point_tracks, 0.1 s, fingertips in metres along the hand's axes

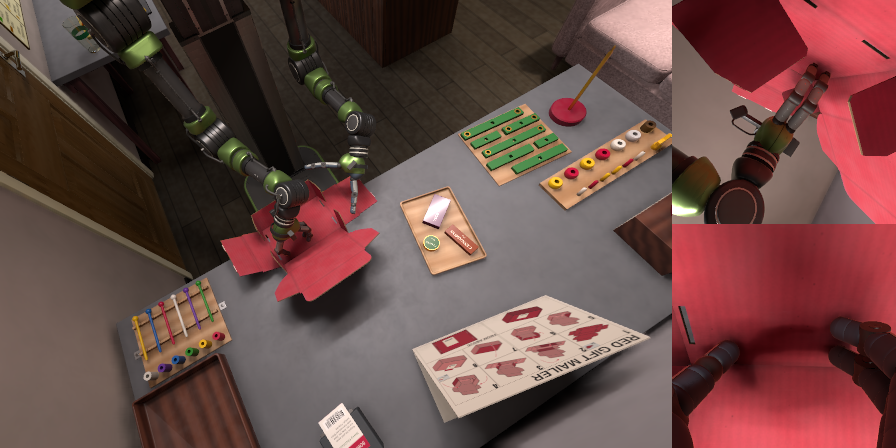R -130 68 1104, 20 48 86, 73 -65 19, 65, tips 0 -42 146, 12 41 146, -12 40 147. L -26 -105 1082, -69 70 21, 71 70 -1, 126, tips 0 102 128, 12 -102 129, -12 -102 129. Base. Camera 1813, -11 -41 -91
0: (283.8, 226.7, 1.002)
1: (286.1, 252.1, 1.096)
2: (305.4, 235.1, 1.112)
3 thumb: (0.000, -0.042, 0.146)
4 index: (0.012, 0.041, 0.146)
5 middle: (-0.012, 0.040, 0.147)
10: (352.8, 163.8, 1.057)
11: (343.0, 206.6, 1.082)
12: (311.1, 175.1, 1.083)
13 thumb: (0.000, 0.102, 0.128)
14 index: (0.012, -0.102, 0.129)
15 middle: (-0.012, -0.102, 0.129)
base: (0.000, 0.000, 0.000)

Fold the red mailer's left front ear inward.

0: (285.1, 227.6, 1.013)
1: (286.6, 253.1, 1.106)
2: (305.8, 236.6, 1.124)
3 thumb: (0.000, -0.041, 0.146)
4 index: (0.012, 0.041, 0.149)
5 middle: (-0.012, 0.040, 0.146)
10: (353.8, 167.2, 1.055)
11: (342.6, 210.0, 1.061)
12: (313.3, 178.6, 1.095)
13 thumb: (0.000, 0.103, 0.126)
15 middle: (-0.012, -0.103, 0.128)
